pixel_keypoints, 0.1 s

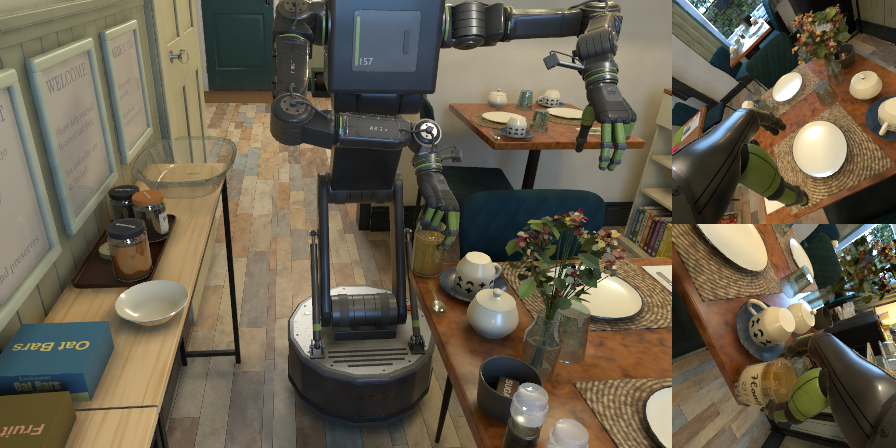R 211 28 1126, -25 91 32, 51 40 -76, 62, tips 15 8 125, 24 84 125, 6 86 125, -9 40 59, -21 39 54. L 522 -140 1038, -3 89 45, -9 -45 89, 90, tips 15 6 124, 24 -99 125, 7 -100 126, -10 -40 66, -22 -39 59. Camera 1365, 2 -89 -45

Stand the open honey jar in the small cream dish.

R611438499584506494604524504t504541491i498477497m500479496r500501498l500501498 L770307500739382503770410497t500500500i500500500m500500500r500500499l500500500
